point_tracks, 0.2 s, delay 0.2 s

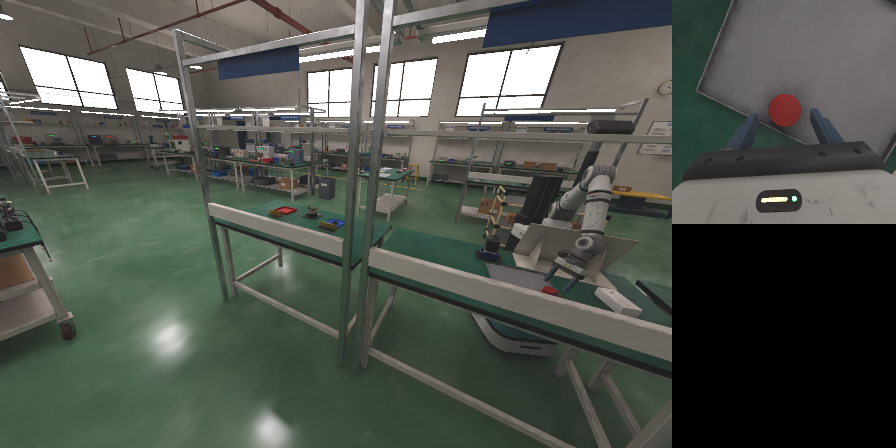R 1055 291 1077, -39 87 30, -11 -37 92, 74. Base. Camera 1492, 3 -93 -37
0: (572.0, 263.2, 1.041)
1: (564.7, 289.9, 1.034)
2: (544.8, 277.7, 1.121)
base: (0.000, 0.000, 0.000)

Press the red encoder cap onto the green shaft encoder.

0: (567.7, 268.2, 1.051)
1: (560.4, 294.7, 1.044)
2: (540.9, 282.2, 1.131)
